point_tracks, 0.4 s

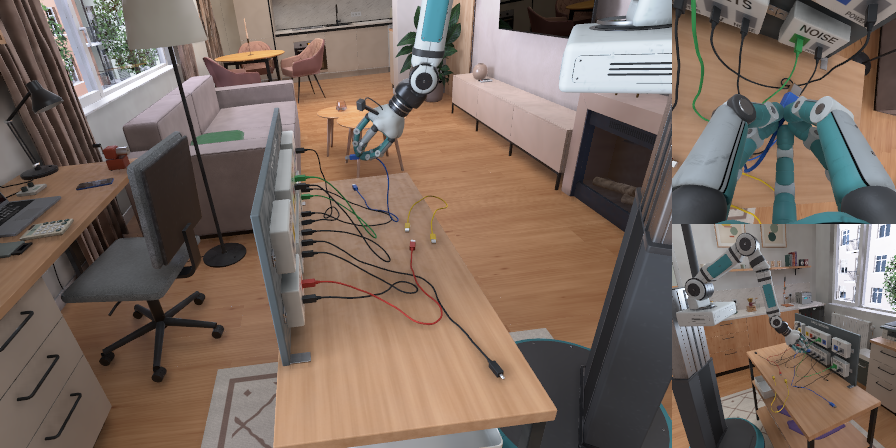R 72 -199 1131, -57 64 52, 49 -25 83, 10, tips 0 -13 145, 11 -4 144, 7 10 145, -7 12 146, -12 -6 146. Base. Camera 1410, -9 -87 -48
0: (388.6, 117.8, 1.069)
1: (358.6, 151.7, 1.119)
2: (363.3, 150.7, 1.144)
3: (0.000, -0.013, 0.145)
4: (0.011, -0.004, 0.144)
5: (0.007, 0.010, 0.145)
6: (-0.007, 0.012, 0.146)
7: (-0.012, -0.006, 0.146)
base: (0.000, 0.000, 0.000)

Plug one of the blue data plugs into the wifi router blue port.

0: (370.8, 120.1, 1.054)
1: (342.1, 157.0, 1.087)
2: (343.6, 156.0, 1.106)
4: (0.010, -0.003, 0.144)
5: (0.007, 0.009, 0.144)
6: (-0.006, 0.008, 0.144)
7: (-0.009, -0.003, 0.144)
